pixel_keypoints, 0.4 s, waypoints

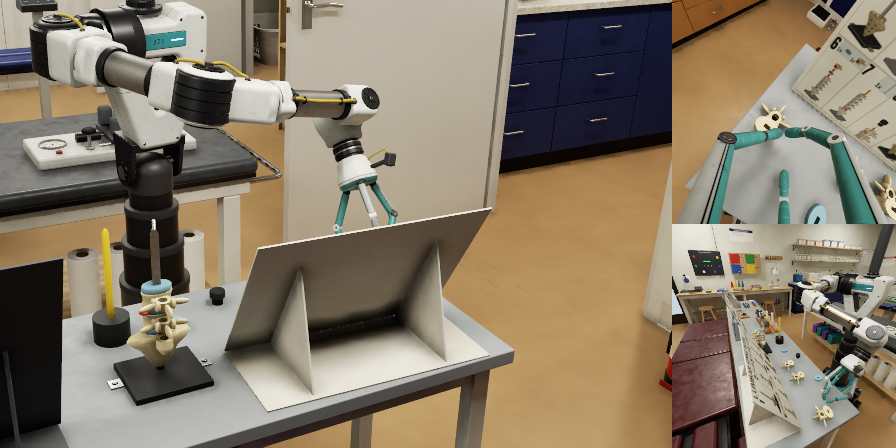R 93 59 1834, 31 94 -14, -81 19 -55, 44, tips 0 -9 200, 7 4 200, -58 34 200. Base. Camera 849, 4 -92 -40

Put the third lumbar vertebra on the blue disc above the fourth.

R526459499556539499534548501t500494499i500500500m511494500 B500499500
